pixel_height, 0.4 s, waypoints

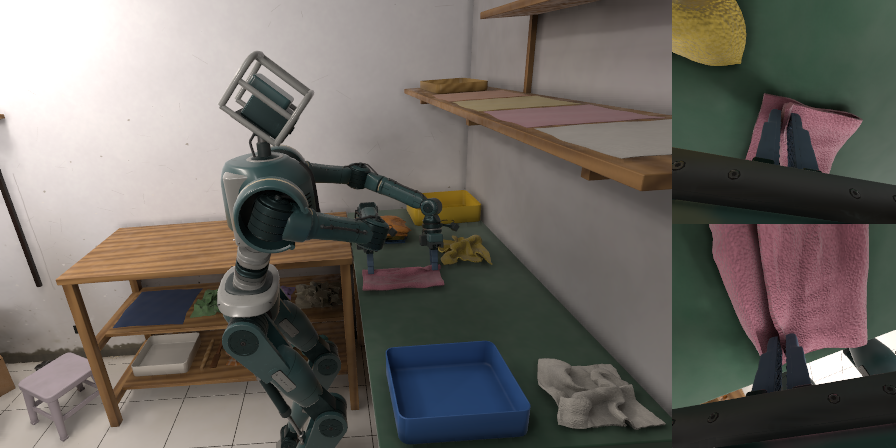R 74 695 1325, -1 97 -26, 1 -26 -97, 7. L 296 695 1324, 0 96 -26, 1 -26 -96, 9. Base. Camera 723, -3 36 93, 100 7 0

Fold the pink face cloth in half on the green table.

R369269026509500500522 L433265026509500500519 B500500500
